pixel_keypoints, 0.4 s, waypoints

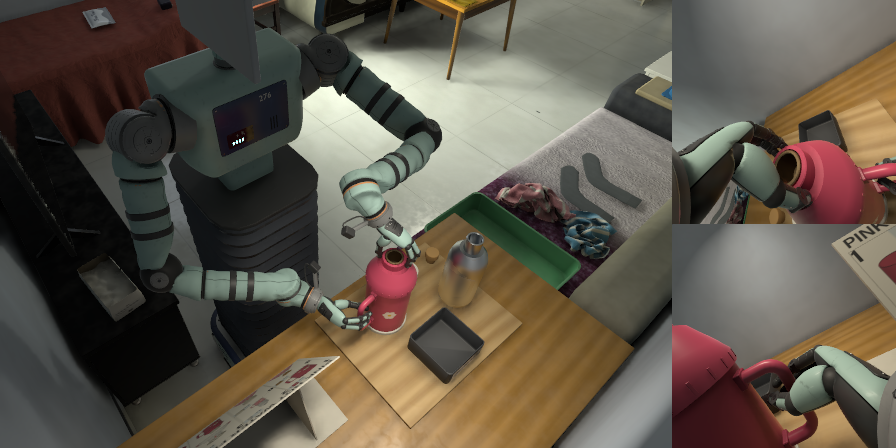R 72 213 1135, 92 -2 38, 27 73 -63, 5, tips 13 30 105, 18 48 105, 3 48 105. L 134 79 1075, -2 66 75, -94 -26 21, 53, tips 13 -5 104, 18 -71 106, 2 -70 106. Base. Camera 1924, 2 -66 -75

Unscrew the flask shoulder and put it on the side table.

R483636500527625498530634502t500501500m500499500 L563499500539543502576559498t500506500i500491500m501490500 B500500500
